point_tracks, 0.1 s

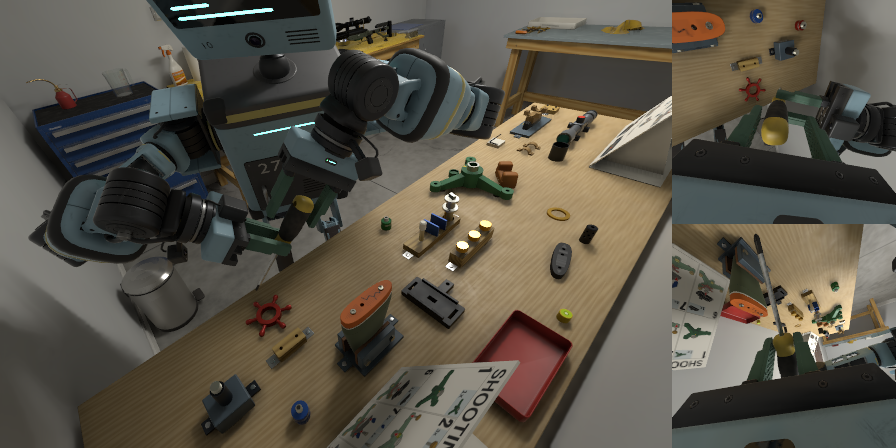R -93 29 501, 77 26 58, -36 -58 73, 26. L -66 -16 473, -48 78 40, -81 -22 -55, 60. Base. Camera 619, -9 -76 -65
0: (205.0, 221.6, 0.431)
1: (282.2, 249.7, 0.484)
2: (276.0, 232.1, 0.518)
10: (329.0, 145.0, 0.425)
11: (268.7, 206.3, 0.451)
12: (314.2, 218.6, 0.495)
base: (0.000, 0.000, 0.000)

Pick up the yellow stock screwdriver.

0: (204.9, 221.7, 0.431)
1: (280.2, 244.5, 0.494)
2: (277.6, 236.9, 0.508)
10: (326.3, 155.3, 0.435)
11: (267.3, 214.7, 0.460)
12: (312.1, 226.0, 0.505)
